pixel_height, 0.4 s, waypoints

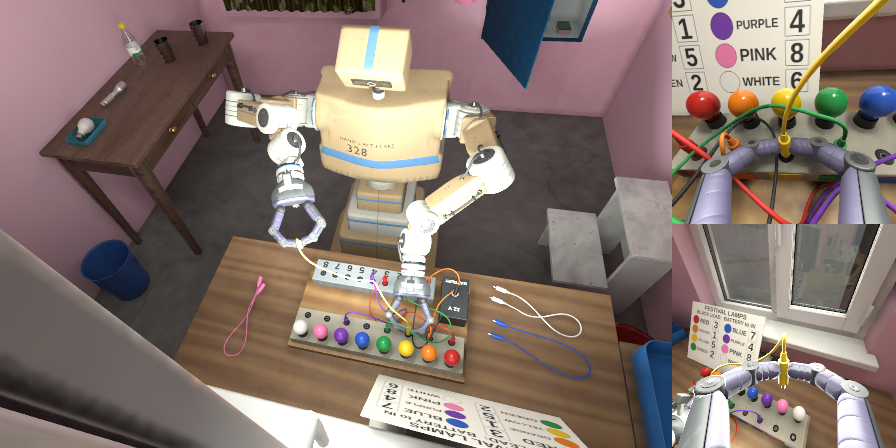R -146 680 459, 12 35 -93, -99 2 -12, 5, tips 0 -11 129, 0 10 130. L 84 980 377, -14 49 -86, -98 3 18, 5, tips 0 12 129, 0 -9 130. Base. Camera 1048, -8 80 60, 99 10 0

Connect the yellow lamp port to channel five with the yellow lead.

R298246369498499500495t500508496i500486491 L408335056500500500495t500483488i500527479 B500500500
